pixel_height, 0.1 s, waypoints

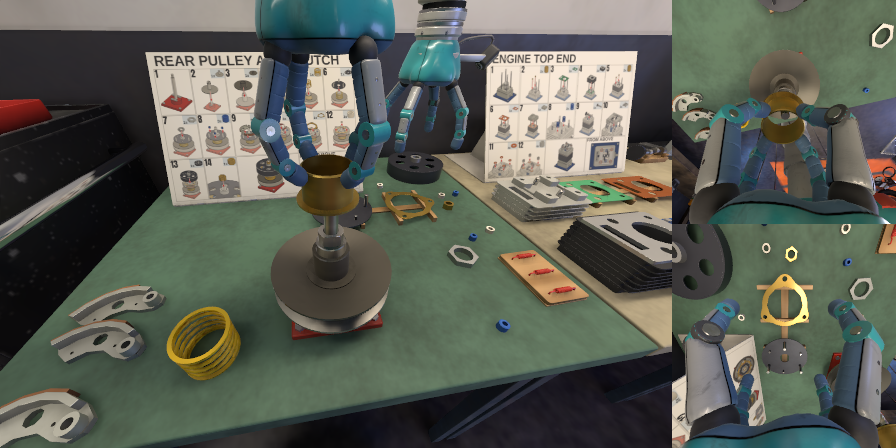R 138 117 399, 0 100 1, -59 0 -81, 118, tips 0 -66 123, 65 0 123, 0 65 123, -65 0 123. L -7 78 186, 0 100 -1, 79 1 62, 42, tips 0 27 123, 28 0 123, 0 -29 123, -28 0 123. Base. Head -9 38. Camera 271, 0 62 79, 100 0 0

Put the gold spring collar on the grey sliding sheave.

R415134154499501500499t500500500i500500500m500500500r500500500 L329201153500500500485t500486494i480500492m500521492r519500492 B500500500
